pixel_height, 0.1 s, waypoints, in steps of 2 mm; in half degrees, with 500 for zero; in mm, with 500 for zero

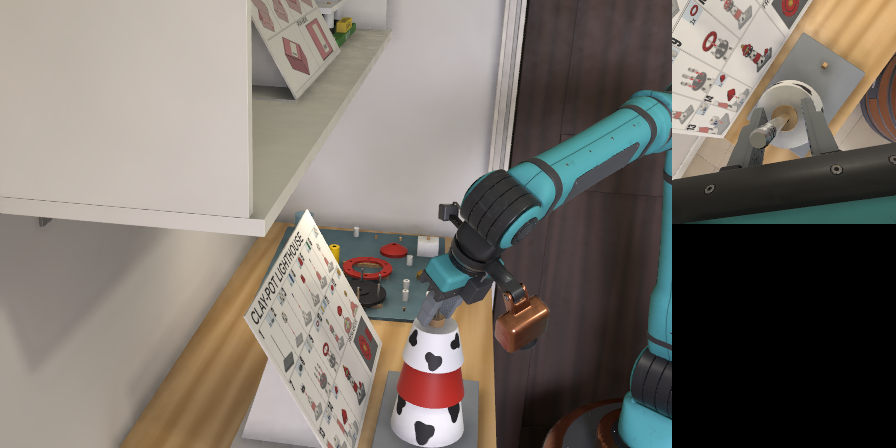R 168 578 1101, -27 89 36, 81 1 59, 35. Camera 1557, 1 37 93, 100 -3 0

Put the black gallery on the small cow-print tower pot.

R437295503
